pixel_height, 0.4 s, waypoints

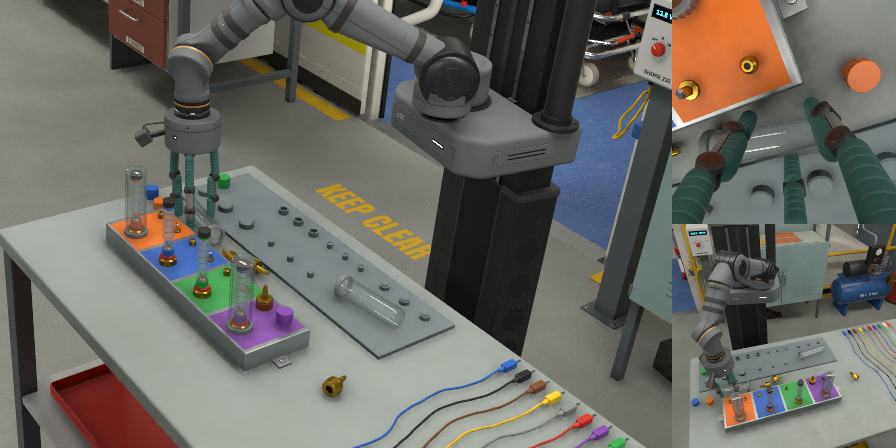R -176 964 1683, 4 100 -6, -85 7 52, 53. Base. Camera 990, 5 50 87, 100 -9 0

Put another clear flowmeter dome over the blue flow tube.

R192212026500500500494 B500500500
